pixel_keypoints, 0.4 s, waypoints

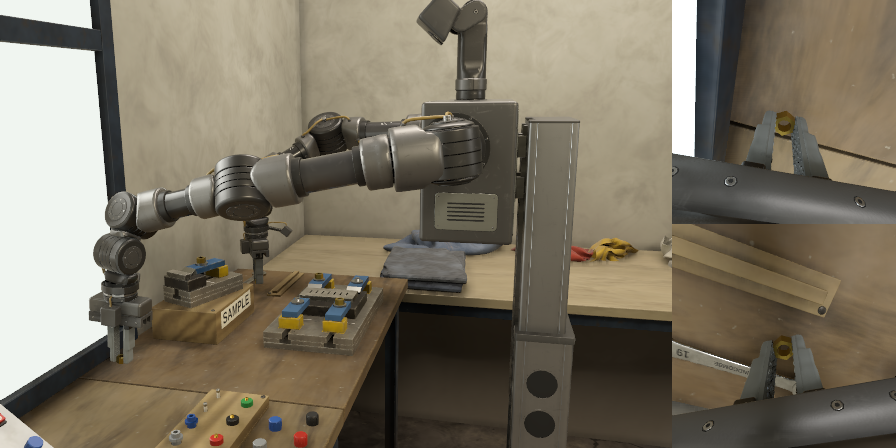R -217 152 1736, 2 98 21, 30 20 -94, 18. L -425 260 1231, -6 97 22, 97 10 -20, 18. Base. Camera 542, -1 -98 -21

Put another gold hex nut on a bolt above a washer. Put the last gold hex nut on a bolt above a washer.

R432509484432571478436573490 L310593520316678522307677517 B500500500
